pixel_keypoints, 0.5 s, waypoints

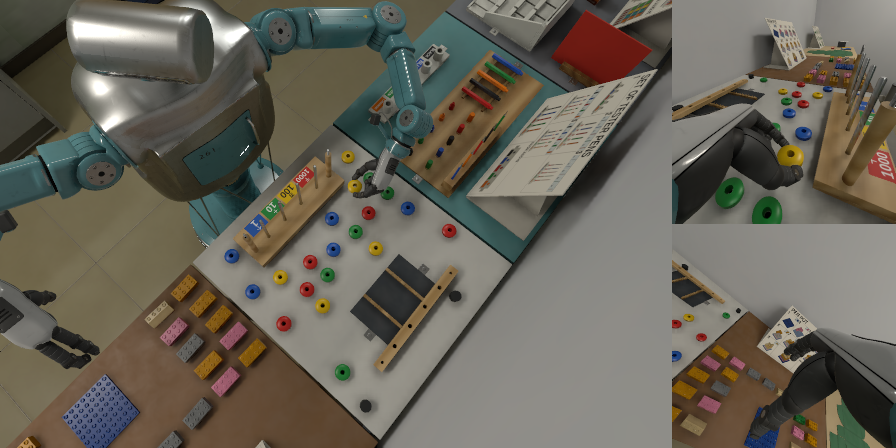R -419 158 644, -1 30 95, 68 70 -22, 96, tips 15 -12 123, 21 106 124, 4 106 125. L 55 -101 1088, -65 25 72, -3 -95 30, 18, tips 16 -23 124, 15 -69 125, 6 -44 67. Base. Camera 1882, 1 -31 -95

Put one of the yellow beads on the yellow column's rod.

R177638500 L528428412497432425495445429t501490498i501510498m500499496 B500500500
